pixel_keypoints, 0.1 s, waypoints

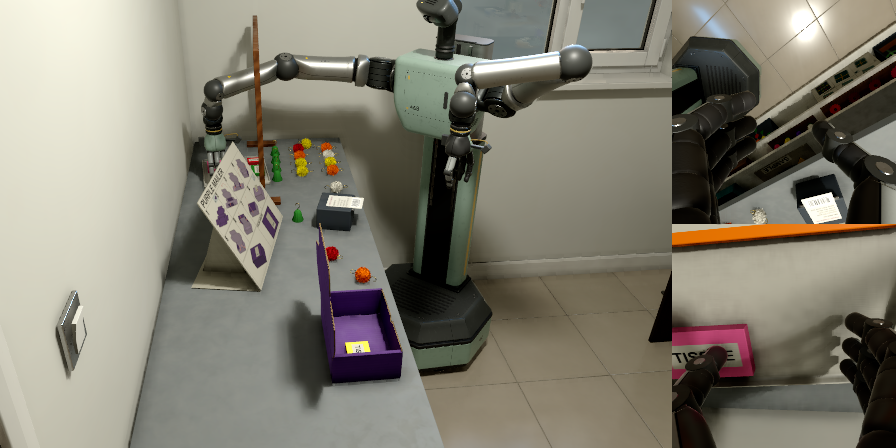R -441 -203 2284, -1 87 50, 24 49 -84, 103, tips 0 -61 145, 23 59 147, 0 59 147, -23 59 147. L 359 -135 1852, 0 87 49, -57 40 -72, 49, tips 0 34 145, 23 -33 146, 0 -32 146, -23 -32 146. Base. Camera 981, 1 -87 -49

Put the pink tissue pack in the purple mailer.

R378366501379404499382421503t500501500i500500500m500500500r500500500 L621376500611439498623425502t500501500i500500500m500501500r500500500 B499500500
